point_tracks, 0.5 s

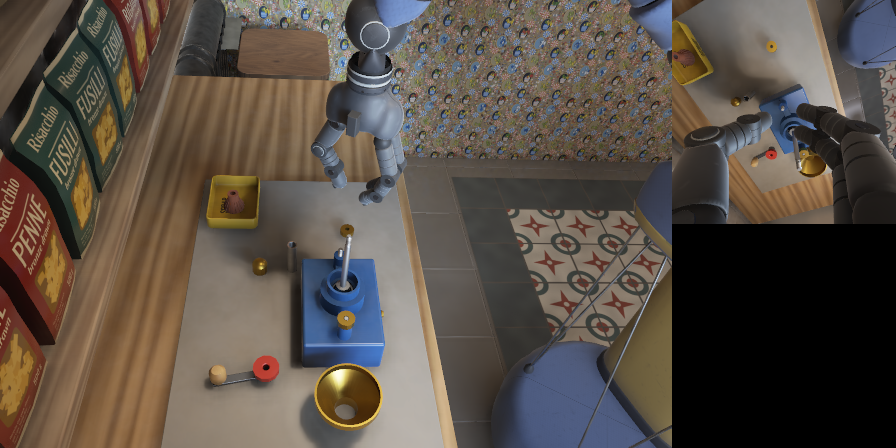R 30 -65 879, -7 70 71, 91 34 -24, 28, tips 0 -27 176, 15 24 178, -15 24 178. Camera 843, 7 -69 -72
0: (362.6, 117.8, 0.793)
1: (340.2, 176.6, 0.885)
2: (368.6, 186.5, 0.873)
3: (0.000, -0.027, 0.176)
4: (0.015, 0.024, 0.178)
5: (-0.015, 0.024, 0.178)

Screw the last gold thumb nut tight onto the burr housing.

0: (357.9, 129.7, 0.913)
1: (337.5, 182.1, 1.001)
2: (364.5, 186.5, 0.998)
3: (0.000, -0.026, 0.176)
5: (-0.015, 0.025, 0.178)
